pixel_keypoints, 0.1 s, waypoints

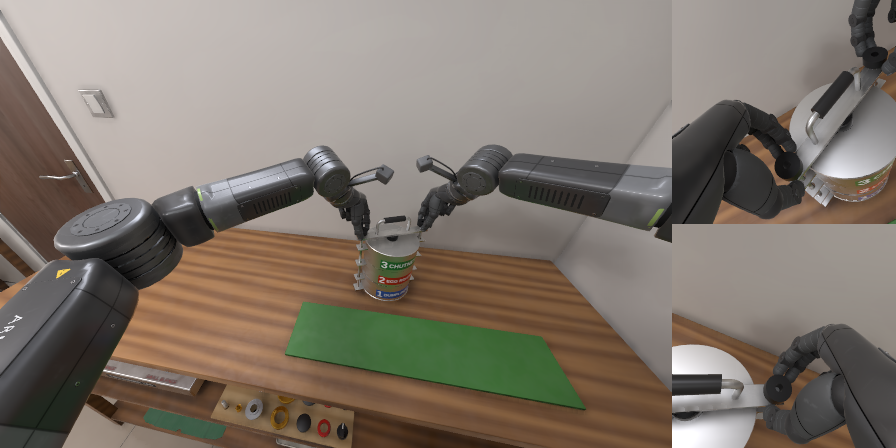R 240 -5 609, -23 78 58, 25 -52 81, 30, tips 15 24 124, 23 68 124, 6 70 125, -10 43 56, -22 42 51. L 67 16 577, 23 85 47, -26 52 -81, 29, tips 15 -24 124, 24 -68 126, 7 -69 125, -10 -41 63, -21 -40 57. Base. Head -1 29. Camera 551, 0 -84 -55

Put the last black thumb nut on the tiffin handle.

R608435514590502505584490496t500501500i501500500m500500500r500500500l500500500 L516445484527514504524500495t501499500i500497500m500500500r500500502l500500501 B500500500 E499500
